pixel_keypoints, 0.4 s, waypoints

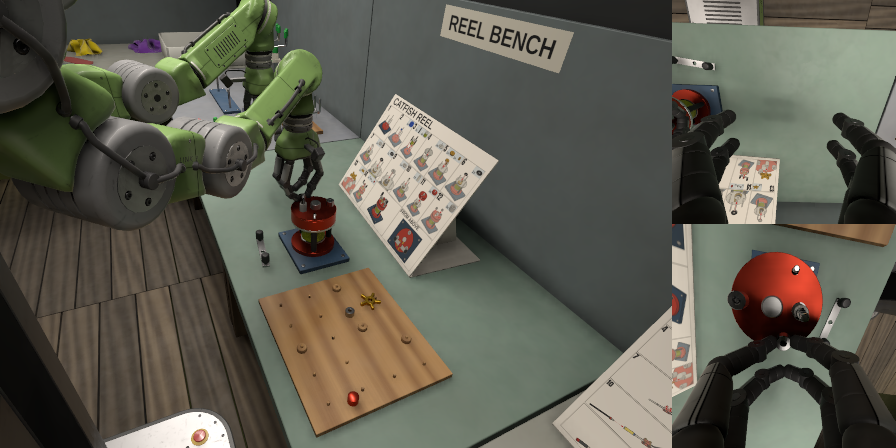R -86 -75 895, -6 82 57, -81 30 -51, 12, tips 18 -14 146, 18 14 146, -18 5 143, -18 -5 143. L -184 -238 992, -5 82 57, -43 -54 73, 108, tips 18 62 147, 18 -62 146, -18 -62 147, -18 62 147. Base. Camera 588, 6 -82 -57

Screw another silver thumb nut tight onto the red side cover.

R469375504473450492464447515t500509497i500487495m500495499r500505499 L423283500t501500500i500500501m500500500r500501500 B500500500
